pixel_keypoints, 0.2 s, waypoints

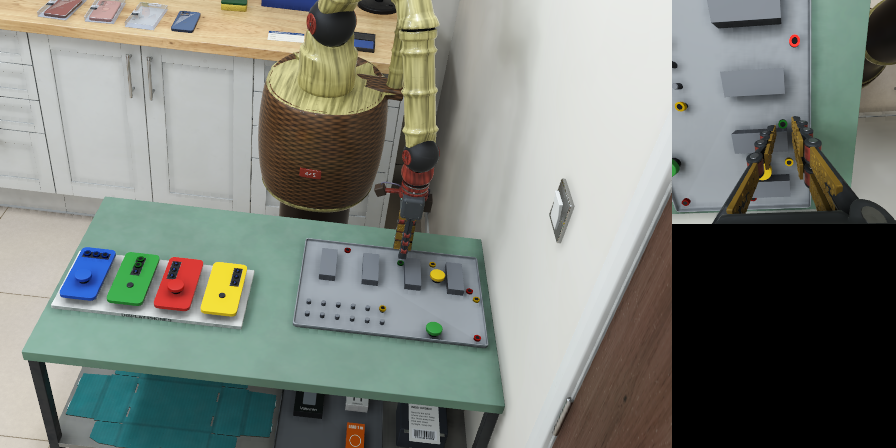R 168 59 1829, -9 78 61, 8 -61 79, 25. Base. Camera 1220, 9 -78 -62

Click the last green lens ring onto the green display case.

R570487507 B500500500
